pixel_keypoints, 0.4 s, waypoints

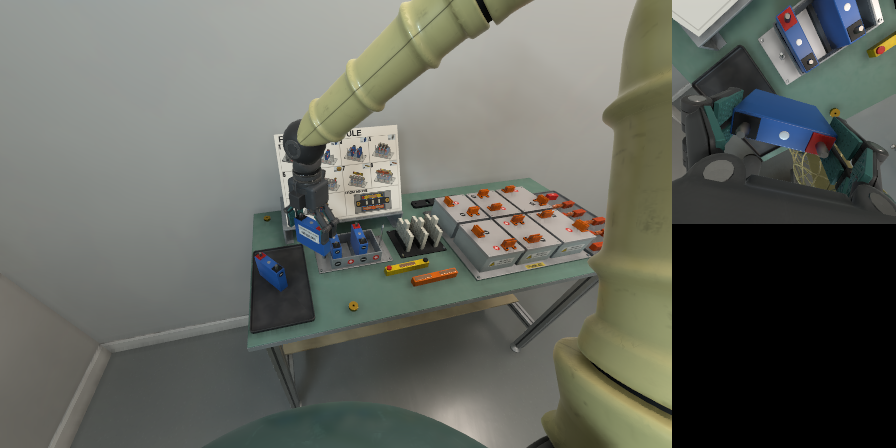R -63 12 642, 0 76 65, 80 39 -46, 100. Base. Camera 627, 0 -76 -65

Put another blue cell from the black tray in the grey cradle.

R504430601497470601511502578 B500500500
